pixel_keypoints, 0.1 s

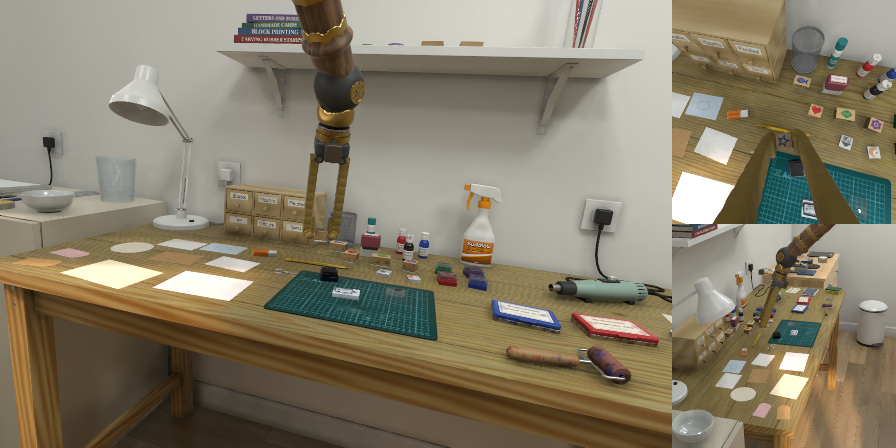R -35 12 843, -13 84 53, 99 6 15, 30. Camera 282, 8 -98 -20

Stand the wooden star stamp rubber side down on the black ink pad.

R498438448481510451501512450
